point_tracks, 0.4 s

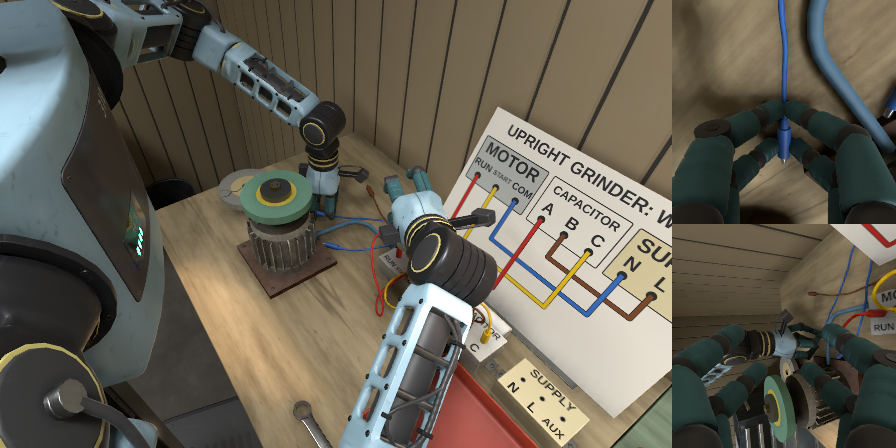R 102 -34 630, -7 -36 93, 19 91 36, 60, tips 19 -39 131, 19 38 132, -19 23 131, -19 -23 131. L -27 -28 917, -2 69 72, -16 71 -68, 0, tips 19 7 131, 19 -7 130, -19 -11 131, -19 12 131. Base. Camera 1453, -2 -70 -72
0: (423.5, 230.5, 0.519)
1: (398.8, 175.6, 0.616)
2: (405.5, 225.0, 0.645)
3: (0.019, -0.039, 0.131)
4: (0.019, 0.038, 0.132)
5: (-0.019, 0.023, 0.131)
6: (-0.019, -0.023, 0.131)
10: (322.3, 167.5, 0.831)
11: (321.9, 213.6, 0.910)
12: (323.5, 207.3, 0.924)
13: (0.019, 0.007, 0.131)
14: (0.019, -0.007, 0.130)
15: (-0.019, -0.011, 0.131)
16: (-0.019, 0.012, 0.131)
base: (0.000, 0.000, 0.000)

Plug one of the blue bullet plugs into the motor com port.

0: (422.0, 228.7, 0.521)
1: (397.5, 174.7, 0.618)
2: (403.9, 224.1, 0.647)
3: (0.019, -0.038, 0.131)
10: (322.8, 166.3, 0.829)
11: (322.2, 212.6, 0.909)
12: (323.8, 206.3, 0.923)
13: (0.018, 0.007, 0.131)
14: (0.019, -0.006, 0.130)
15: (-0.019, 0.001, 0.127)
16: (-0.019, 0.000, 0.127)
